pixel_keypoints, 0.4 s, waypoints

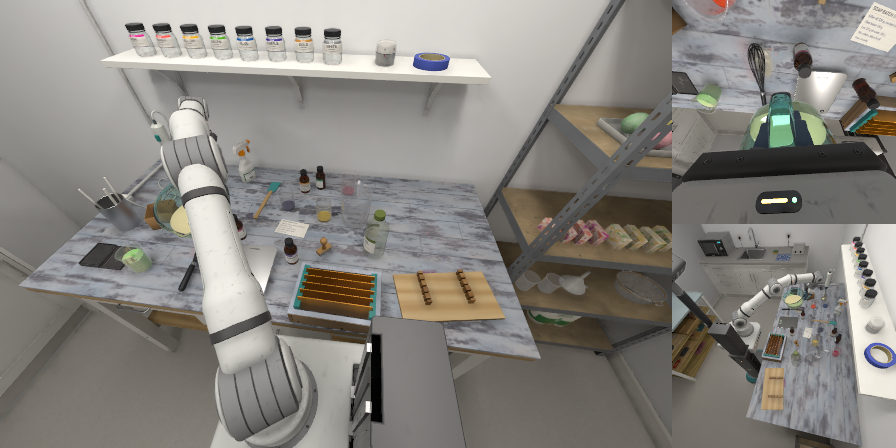R -421 -127 811, -1 93 37, 100 -2 8, 23. Base. Head -84 47. Camera 757, 0 -68 -73

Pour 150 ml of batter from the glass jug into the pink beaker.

R372380494378440488385437490 B500500500
